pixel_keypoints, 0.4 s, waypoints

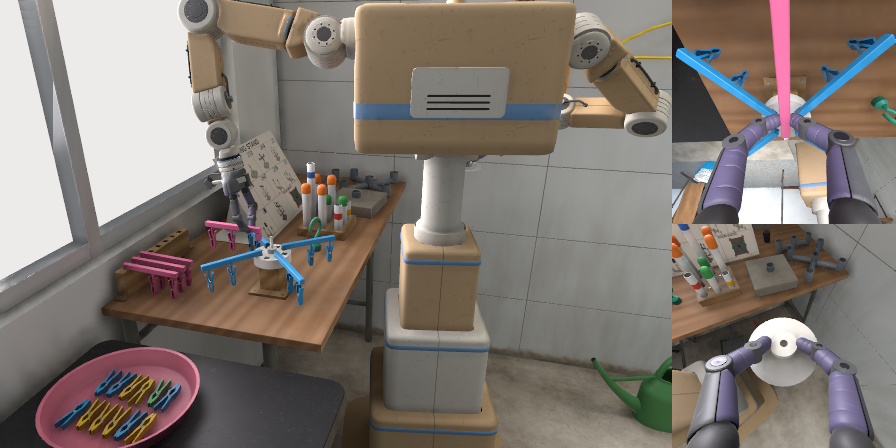R 403 -190 1532, -54 40 74, 70 -28 66, 27, tips 0 -22 146, 0 21 147. L -216 7 1252, 22 93 30, 29 -35 89, 5, tips 0 12 145, 0 -9 146. Base. Camera 648, -1 -92 -38

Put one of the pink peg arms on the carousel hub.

R661375500627407503633405497t500507498i500490497 L401443505415509502412513507t500469480i500543466
